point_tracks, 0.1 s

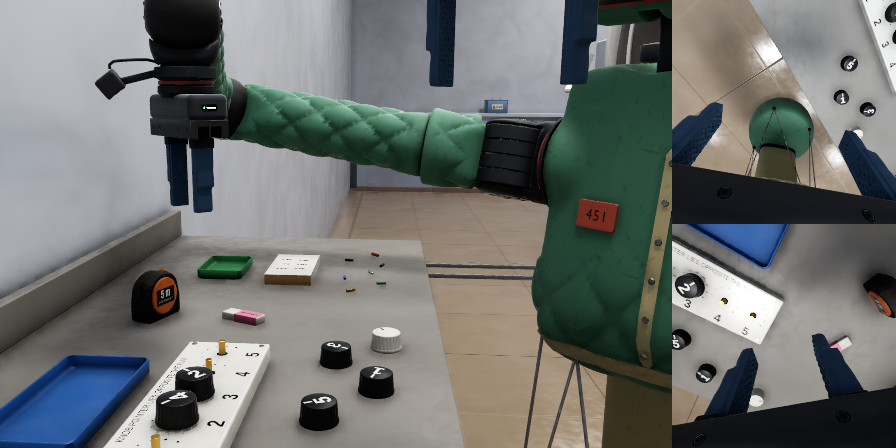R -172 -30 791, 0 98 19, -61 -15 78, 52. L 127 -118 513, 0 98 18, -65 -14 75, 110. Camera 315, 1 -98 -18
0: (185.6, 94.2, 0.769)
1: (203.7, 201.4, 0.763)
2: (176.8, 194.1, 0.820)
10: (509.1, -99.3, 0.491)
11: (436.6, 71.3, 0.561)
12: (579.7, 65.9, 0.464)

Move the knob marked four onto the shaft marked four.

0: (178.9, 127.9, 0.738)
1: (196.4, 240.2, 0.732)
2: (169.9, 229.4, 0.789)
10: (510.3, -100.0, 0.490)
11: (437.4, 70.5, 0.561)
12: (580.7, 65.3, 0.464)
